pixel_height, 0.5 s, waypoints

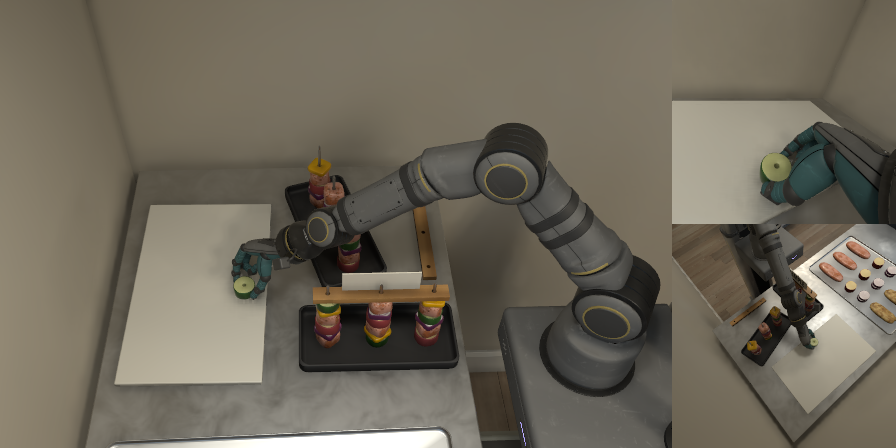R -148 1031 772, -36 87 -35, -70 0 71, 21, tips 13 15 104, 13 60 105, 6 37 61. Base. Camera 1055, 1 75 66, 100 -1 0

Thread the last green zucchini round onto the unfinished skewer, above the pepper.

R261234098500500500484t501515497i502486497m500500494 B500500500
